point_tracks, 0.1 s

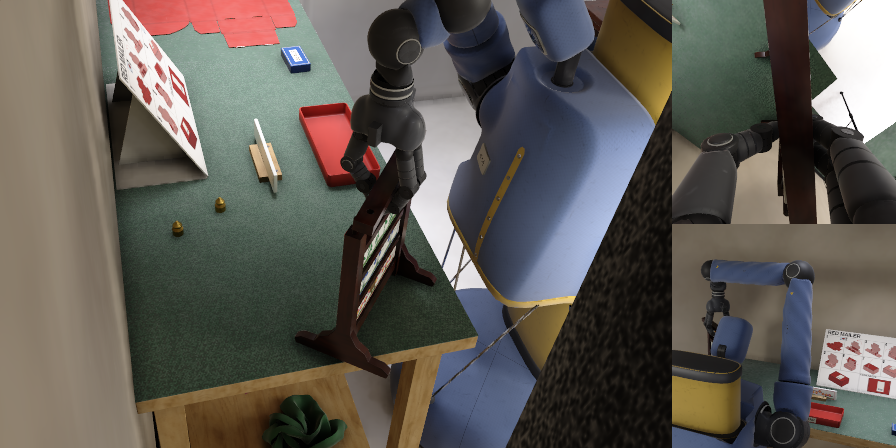R 68 -44 1135, -4 75 66, 87 36 -35, 2, tips 0 -12 174, 15 11 177, -15 14 176. Base. Camera 1010, 6 -74 -67
0: (385.9, 129.7, 1.056)
1: (372.6, 192.1, 1.139)
2: (385.3, 197.0, 1.131)
3: (0.000, -0.012, 0.174)
4: (0.015, 0.011, 0.177)
5: (-0.015, 0.014, 0.176)
base: (0.000, 0.000, 0.000)

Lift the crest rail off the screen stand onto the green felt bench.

0: (384.4, 132.7, 1.057)
1: (372.9, 194.1, 1.142)
2: (384.4, 198.5, 1.135)
3: (0.000, 0.008, 0.164)
4: (0.015, -0.008, 0.167)
5: (-0.015, 0.001, 0.172)
